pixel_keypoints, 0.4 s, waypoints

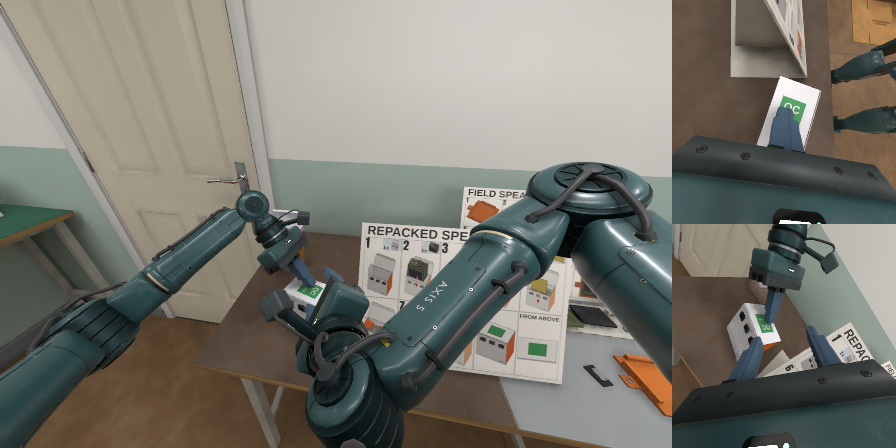R -25 116 380, -19 -14 97, 45 -89 -4, 60. L -62 132 515, 55 80 24, -35 48 -80, 0. Base. Camera 515, 0 -86 -51

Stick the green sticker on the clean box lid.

R497667502474631501495569502 L433525490463591491467582492 B500500500
